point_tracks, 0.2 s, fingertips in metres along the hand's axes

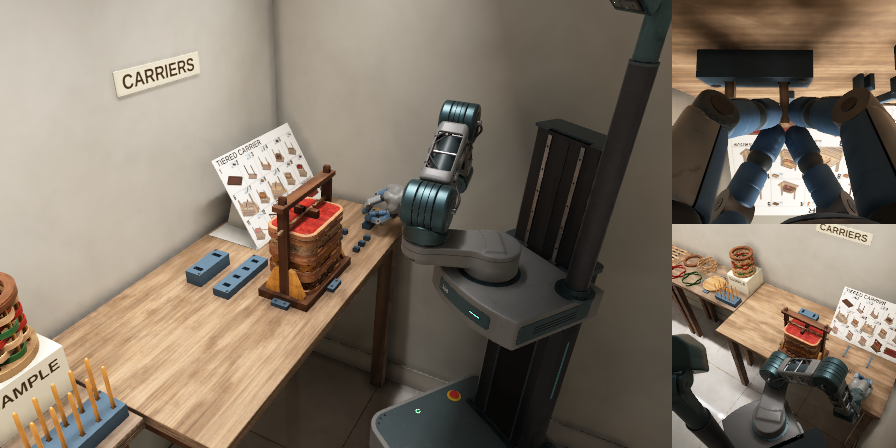R 110 -40 1699, -74 31 59, -67 -30 -68, 10, tips 0 -15 158, 17 0 158, 0 14 158, -11 0 158. Base. Camera 1646, 2 -87 -49
0: (397.7, 198.7, 1.627)
1: (371.0, 212.4, 1.709)
2: (365.3, 209.6, 1.688)
3 thumb: (0.000, -0.015, 0.158)
4 index: (0.017, 0.000, 0.158)
5 middle: (0.000, 0.014, 0.158)
6 ring: (-0.011, 0.000, 0.158)
base: (0.000, 0.000, 0.000)

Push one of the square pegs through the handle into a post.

0: (397.7, 198.7, 1.627)
1: (370.0, 211.9, 1.705)
2: (366.2, 210.0, 1.692)
3 thumb: (0.000, -0.016, 0.157)
4 index: (0.017, 0.000, 0.157)
5 middle: (0.000, 0.008, 0.157)
6 ring: (-0.005, 0.000, 0.157)
